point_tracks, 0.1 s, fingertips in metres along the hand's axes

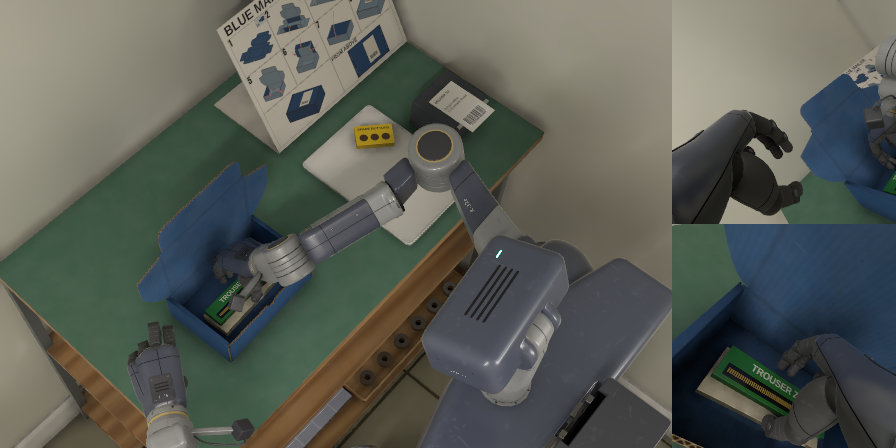R -178 116 1761, -1 53 85, -78 -54 32, 56, tips 15 11 124, 24 82 125, 7 82 125, -10 41 66, -22 39 60. L -265 196 1476, -20 -22 96, 18 95 25, 36, tips 15 -22 124, 23 -72 125, 6 -72 125, -10 -40 67, -21 -39 60. Base. Camera 1604, 2 -52 -85
0: (234.4, 253.2, 1.659)
1: (254.7, 296.8, 1.748)
2: (224.4, 273.9, 1.773)
3 thumb: (0.015, 0.011, 0.124)
4 index: (0.024, 0.082, 0.125)
5 middle: (0.007, 0.082, 0.125)
6 ring: (-0.010, 0.041, 0.066)
7 little: (-0.022, 0.039, 0.060)
10: (168.0, 376.7, 1.362)
11: (169.6, 364.5, 1.483)
12: (161.4, 331.8, 1.469)
13 thumb: (0.015, -0.022, 0.124)
14 index: (0.023, -0.072, 0.125)
15 middle: (0.006, -0.072, 0.125)
16 ring: (-0.010, -0.040, 0.067)
17 little: (-0.021, -0.039, 0.060)
base: (0.000, 0.000, 0.000)

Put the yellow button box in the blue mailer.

0: (234.7, 249.8, 1.649)
1: (255.5, 293.7, 1.739)
2: (224.4, 271.0, 1.763)
3 thumb: (0.015, 0.010, 0.124)
4 index: (0.024, 0.084, 0.125)
5 middle: (0.007, 0.083, 0.125)
7 little: (-0.021, 0.039, 0.059)
10: (168.1, 376.7, 1.362)
11: (169.6, 364.4, 1.483)
12: (161.5, 332.0, 1.469)
13 thumb: (0.015, -0.021, 0.124)
14 index: (0.024, -0.072, 0.125)
